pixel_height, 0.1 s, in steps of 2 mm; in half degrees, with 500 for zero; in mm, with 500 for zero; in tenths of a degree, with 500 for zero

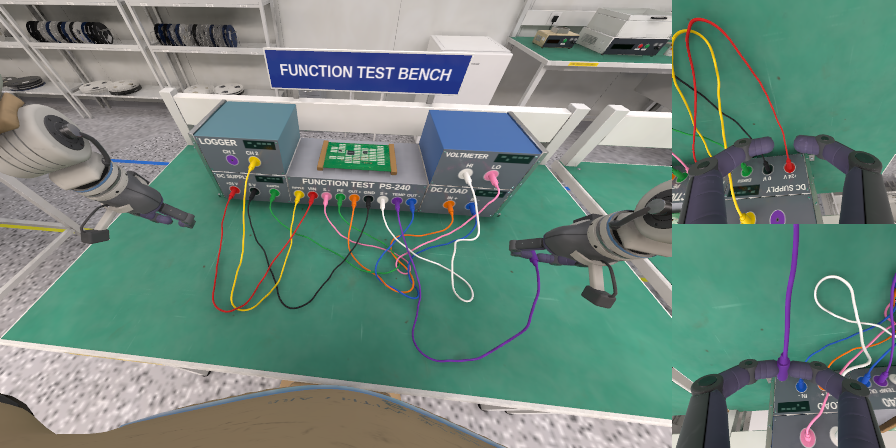R 372 375 232, 9 92 38, -96 -2 27, 7, tips 0 -13 129, 0 11 130. L -331 363 306, 6 96 29, -98 0 20, 19, tips 0 18 130, 0 -18 131. Base. Camera 1349, 0 77 64, 100 0 0

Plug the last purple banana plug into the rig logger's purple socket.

R538241512499529498493t500517488i500473478 L177223493500500500501t500500500i500501500 B500500500
